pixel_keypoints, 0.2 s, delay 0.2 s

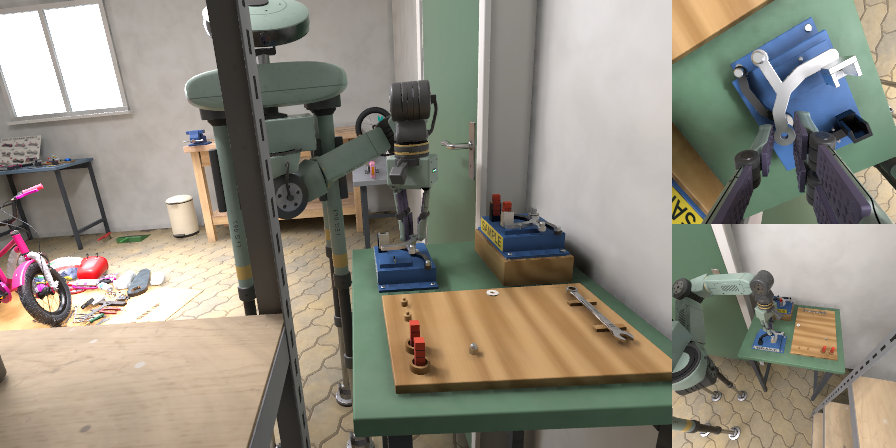R 155 12 791, 9 95 31, -86 -8 50, 18. Base. Camera 1177, -9 -95 -31

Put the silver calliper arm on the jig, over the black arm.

R575424503584513505570512500 B500500500
